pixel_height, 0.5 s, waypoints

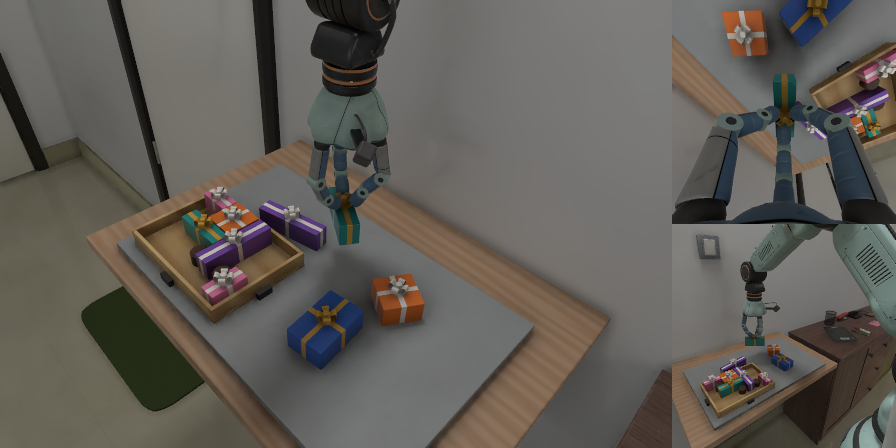R 20 377 510, 0 100 0, -94 0 35, 16, tips 0 -14 146, 14 9 147, -15 8 146. Base. Camera 528, 1 64 77, 100 -2 0

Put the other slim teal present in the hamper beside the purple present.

R184214140500433501485t500517492i479487486m521488487 B500500500
